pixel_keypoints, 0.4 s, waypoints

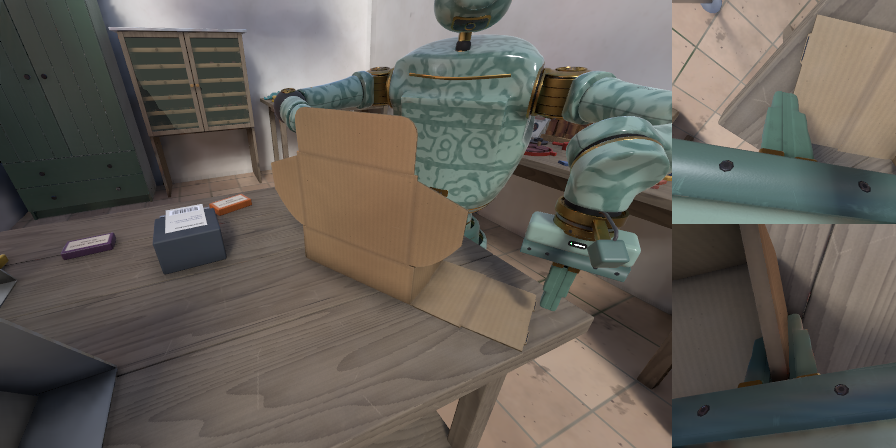R -18 23 667, -25 96 14, -81 -28 52, 9. L 313 110 440, 0 88 48, -80 -28 52, 0. Base. Camera 365, -1 -88 -48

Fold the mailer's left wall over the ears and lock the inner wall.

R503443510494523513487519505 L733538539697632536712640537 B500500500
